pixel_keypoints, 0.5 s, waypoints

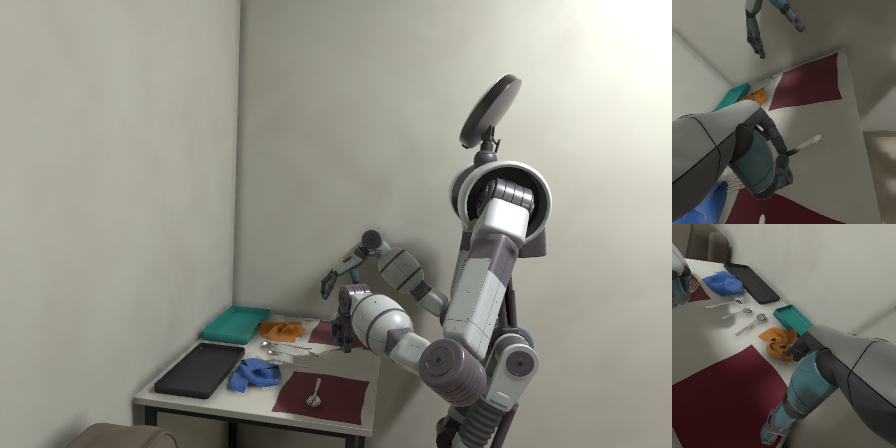R 26 287 1848, -6 99 14, -97 -3 -23, 119, tips 21 -14 152, 30 130 154, 6 130 155. L 20 425 1532, -5 99 15, 40 16 -90, 0, tips 24 -45 133, 28 -66 135, 9 -55 84. Base. Camera 704, 6 -99 -14

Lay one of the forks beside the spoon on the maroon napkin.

R507561500522604500489604500 L495651433495706436490704432t501496498i500502498m500500500 B500500500
